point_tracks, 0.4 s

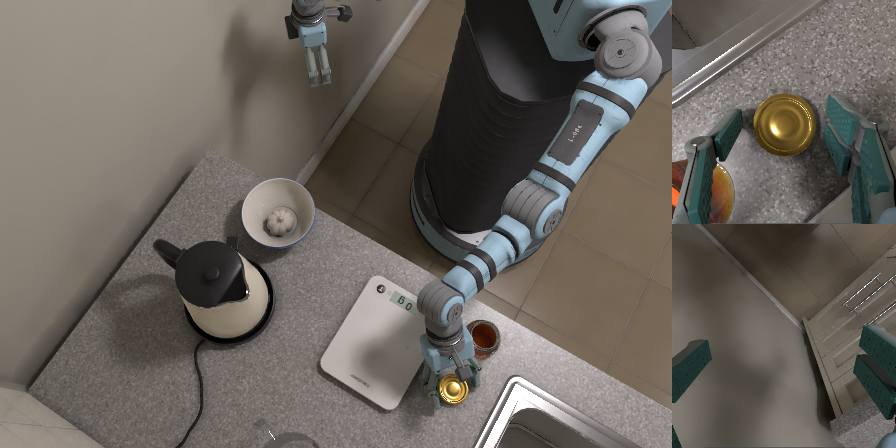R -49 -357 1389, 2 34 94, 23 91 -33, 120. L 222 308 1219, 21 76 61, -94 34 -10, 74. Camera 1280, -2 -34 -94
0: (308.6, 21.6, 1.276)
1: (304.9, 30.4, 1.412)
2: (319.2, 84.4, 1.365)
10: (446.2, 345.2, 1.145)
11: (430.0, 395.5, 1.214)
12: (475.8, 377.2, 1.223)

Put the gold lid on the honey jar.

0: (308.6, 21.6, 1.276)
1: (305.0, 30.4, 1.412)
2: (319.2, 84.4, 1.366)
10: (446.4, 345.4, 1.145)
11: (435.7, 393.2, 1.215)
12: (469.6, 379.7, 1.222)
